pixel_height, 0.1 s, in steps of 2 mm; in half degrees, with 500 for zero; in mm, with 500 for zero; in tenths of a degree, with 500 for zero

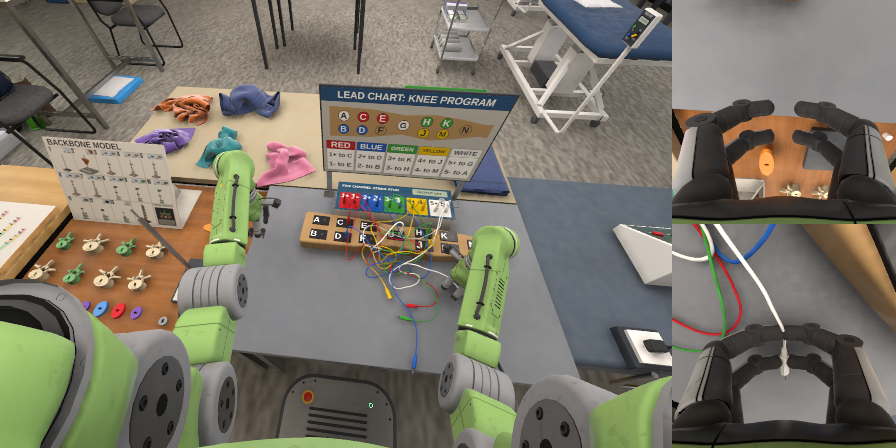R 358 770 310, 0 100 0, 77 0 64, 0, tips 19 -5 129, 18 4 129, -18 10 129, -18 -10 129. L -241 697 476, 1 100 0, -5 0 -100, 19, tips 18 17 130, 18 -18 131, -18 -18 131, -18 18 131. Base. Camera 1543, 0 82 57, 100 0 0

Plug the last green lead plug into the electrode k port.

R464289387500490500501t499516488i500475479m500474481r500526481 L258227423t500500500i500500500m500500500r500500500 B500500500
